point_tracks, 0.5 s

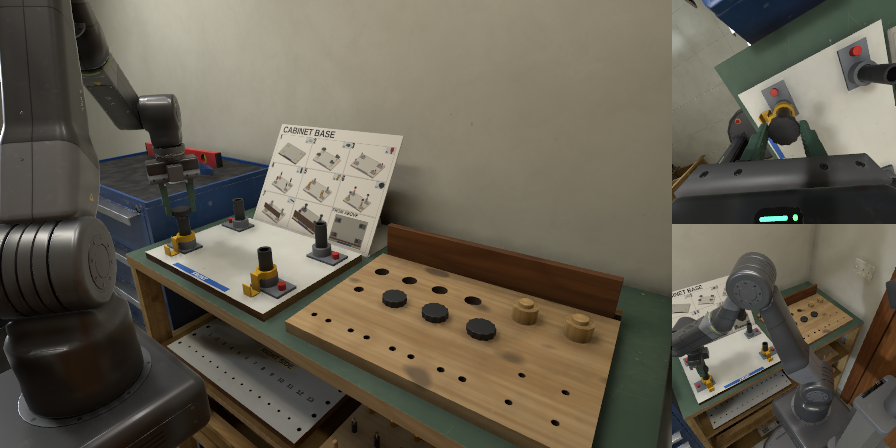R -371 -37 983, 4 92 38, 88 -21 43, 44. Base. Camera 443, -4 -93 -37
0: (170.1, 158.1, 0.937)
1: (165.5, 210.1, 0.969)
2: (193.3, 204.9, 0.997)
base: (0.000, 0.000, 0.000)

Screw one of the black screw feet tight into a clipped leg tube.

0: (170.4, 158.8, 0.938)
1: (171.6, 206.2, 0.999)
2: (187.8, 210.4, 0.966)
